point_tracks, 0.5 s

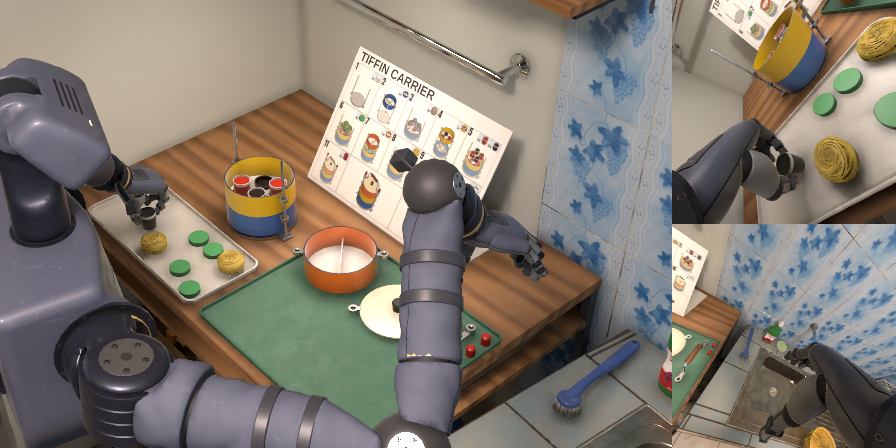R 203 71 1405, 1 78 63, 88 -30 36, 96, tips 15 -12 123, 21 106 124, 4 106 125, -13 107 122, -28 104 102. L -375 -20 2094, -13 61 78, -77 43 -47, 16, tips 15 -24 124, 15 -67 125, 6 -43 71, -10 -40 63, -21 -39 57. Base. Camera 1332, -1 -78 -63
0: (493.6, 205.4, 1.330)
1: (449.6, 289.9, 1.384)
2: (521.4, 262.3, 1.426)
3: (0.015, -0.012, 0.123)
4: (0.021, 0.106, 0.124)
5: (0.004, 0.106, 0.125)
6: (-0.013, 0.107, 0.122)
7: (-0.028, 0.104, 0.102)
10: (147.0, 174.3, 2.000)
11: (139.7, 217.0, 2.085)
12: (155.2, 209.3, 2.102)
13: (0.015, -0.024, 0.124)
14: (0.015, -0.067, 0.125)
15: (0.006, -0.043, 0.071)
16: (-0.010, -0.040, 0.063)
17: (-0.021, -0.039, 0.057)
base: (0.000, 0.000, 0.000)

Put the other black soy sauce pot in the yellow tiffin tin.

0: (493.7, 205.6, 1.330)
1: (449.7, 290.1, 1.384)
2: (521.5, 262.4, 1.426)
10: (164.1, 143.7, 1.952)
11: (161.3, 186.2, 2.043)
12: (171.5, 182.7, 2.051)
13: (0.016, -0.038, 0.121)
14: (0.016, -0.053, 0.121)
15: (0.006, -0.043, 0.066)
16: (-0.010, -0.041, 0.058)
17: (-0.020, -0.041, 0.054)
